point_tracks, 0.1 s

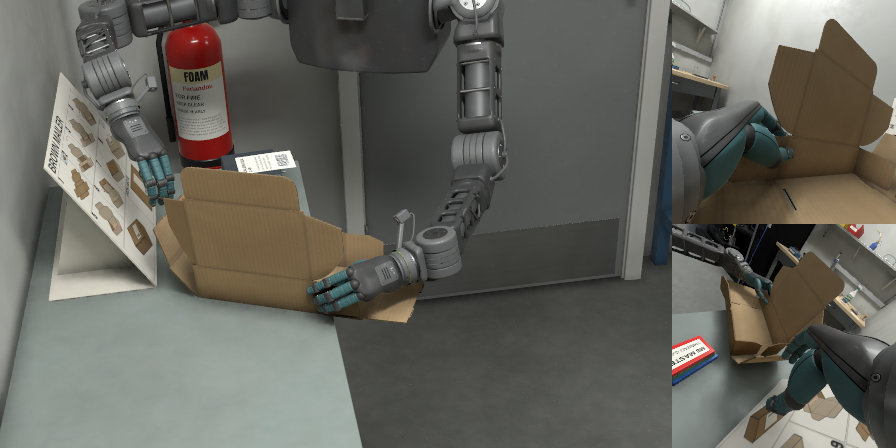R -326 -64 1977, 9 88 46, 55 34 -76, 66, tips 16 6 124, 21 87 125, 4 87 125, -13 88 122. L -31 115 1834, -88 36 31, 29 -9 95, 0, tips 19 -43 123, 22 -56 126, 4 -48 125, -13 -47 122. Base. Camera 1897, -5 -86 -51
0: (144.6, 126.6, 1.922)
1: (145.9, 180.4, 2.010)
2: (166.0, 195.4, 1.944)
3: (0.016, 0.006, 0.124)
4: (0.021, 0.087, 0.125)
5: (0.004, 0.087, 0.125)
6: (-0.013, 0.088, 0.122)
10: (380.3, 266.1, 1.797)
11: (318.5, 290.2, 1.844)
12: (314.9, 291.9, 1.825)
13: (0.019, -0.043, 0.123)
14: (0.022, -0.056, 0.126)
15: (0.004, -0.048, 0.125)
16: (-0.013, -0.047, 0.122)
base: (0.000, 0.000, 0.000)

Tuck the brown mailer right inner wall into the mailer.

0: (143.7, 132.9, 1.933)
1: (146.7, 186.3, 2.021)
2: (162.9, 202.0, 1.951)
10: (379.2, 267.8, 1.793)
11: (317.7, 291.7, 1.840)
12: (314.0, 293.8, 1.821)
13: (0.013, -0.074, 0.105)
14: (0.019, -0.026, 0.110)
15: (0.005, -0.036, 0.118)
base: (0.000, 0.000, -0.001)
